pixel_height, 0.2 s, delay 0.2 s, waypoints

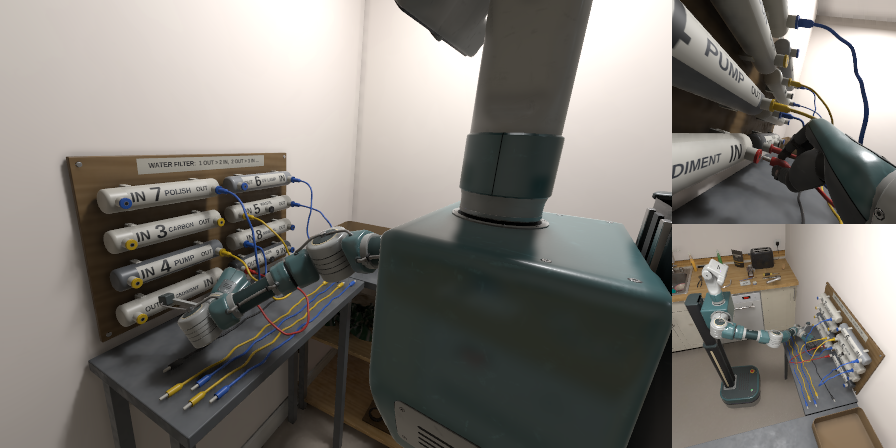R -276 411 789, -13 53 84, 32 -78 54, 2, tips 17 34 125, 16 58 126, 7 45 63, -10 43 56, -22 42 51. Base. Camera 505, 1 27 96, 100 -5 0

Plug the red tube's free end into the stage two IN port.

R231283095498497497499t499510497i501490497m500500500r500500501l500500500 B500500501
